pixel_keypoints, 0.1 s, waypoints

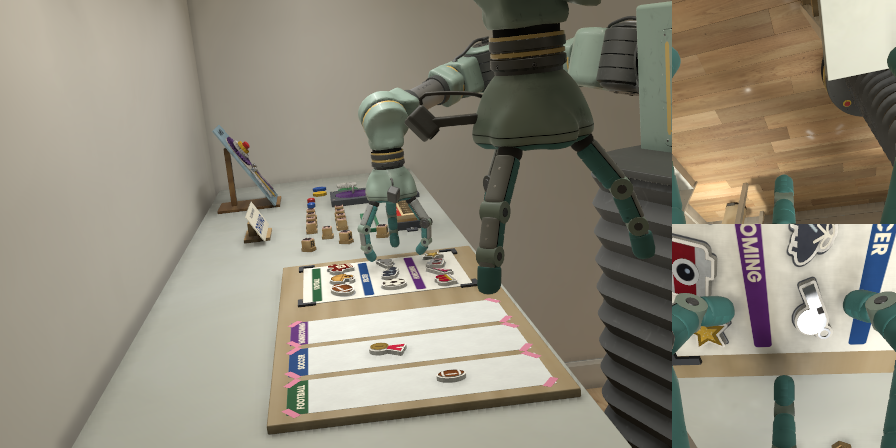R 111 42 1525, 11 97 22, -86 -1 51, 82, tips 0 -46 145, 46 27 148, -41 24 145. L 172 21 701, 11 97 22, -32 -17 93, 142, tips 0 82 147, 71 -41 147, -71 -41 147. Base. Camera 1251, -11 -97 -22

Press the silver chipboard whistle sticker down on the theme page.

R543369467578468465522469470t500494501i502501499m494503501 L691324501 B500500500
